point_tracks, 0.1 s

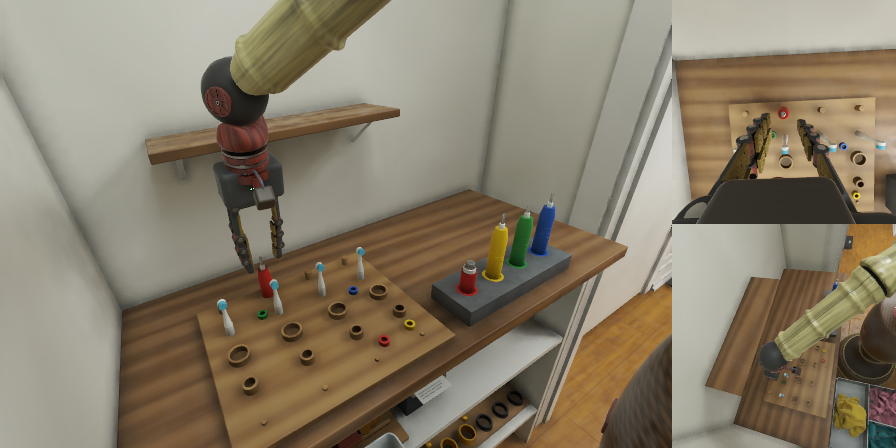R -133 51 584, -2 79 62, 87 -29 40, 43. Base. Camera 432, -7 -88 -47
0: (251.7, 195.4, 0.510)
1: (243.7, 257.1, 0.572)
2: (277.3, 245.8, 0.597)
base: (0.000, 0.000, 0.000)

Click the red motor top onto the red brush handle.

0: (254.4, 215.2, 0.535)
1: (246.3, 272.2, 0.596)
2: (278.4, 260.8, 0.621)
